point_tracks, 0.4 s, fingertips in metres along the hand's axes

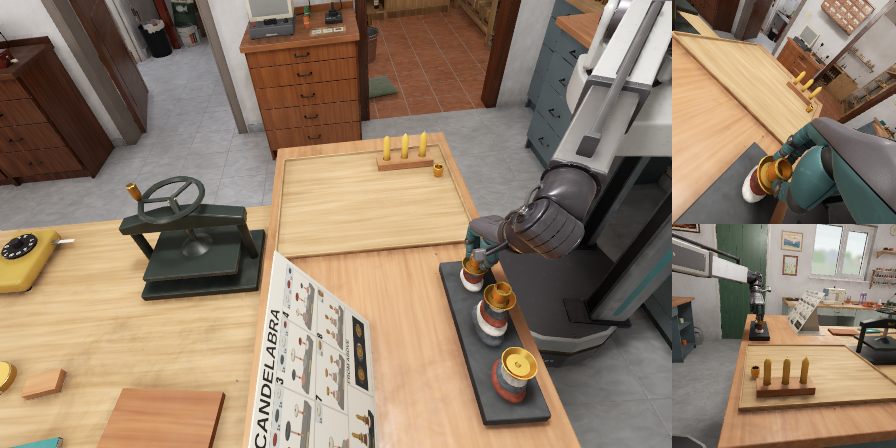R 291 70 752, 9 69 72, -17 -70 69, 19, tips 10 30 121, 26 63 123, 6 65 122, -8 28 65, -17 31 57. Base. Camera 1532, -9 -69 -72
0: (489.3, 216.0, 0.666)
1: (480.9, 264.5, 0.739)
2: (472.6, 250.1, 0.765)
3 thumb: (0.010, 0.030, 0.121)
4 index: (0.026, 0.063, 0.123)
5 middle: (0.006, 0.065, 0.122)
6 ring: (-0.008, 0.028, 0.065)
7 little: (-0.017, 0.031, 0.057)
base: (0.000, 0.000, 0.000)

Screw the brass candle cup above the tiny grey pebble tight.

0: (489.5, 215.5, 0.666)
1: (478.8, 261.2, 0.744)
2: (475.3, 252.1, 0.760)
3 thumb: (0.024, 0.061, 0.106)
4 index: (0.021, 0.047, 0.118)
5 middle: (0.005, 0.049, 0.115)
6 ring: (-0.008, 0.029, 0.063)
